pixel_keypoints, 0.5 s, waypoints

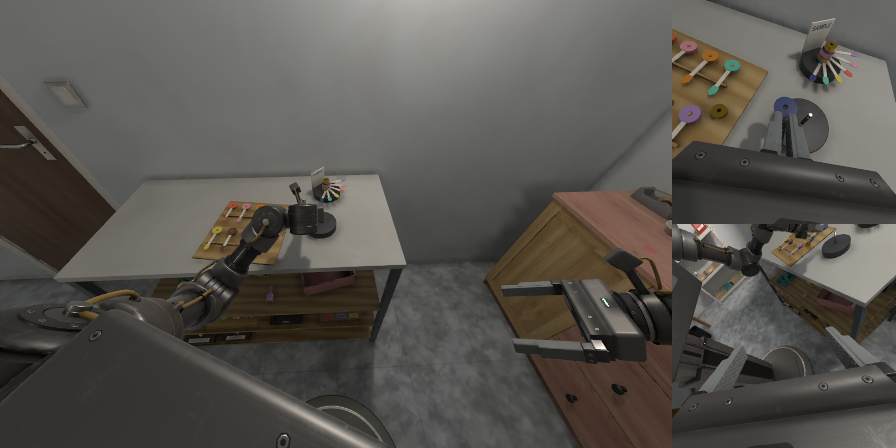R 307 156 383, -79 22 57, 43 -45 78, 110. L -101 -32 762, -10 -10 99, 99 -9 9, 8. Camera 630, 0 -70 -72

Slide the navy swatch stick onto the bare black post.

R782635500 L475487527484484521479483526
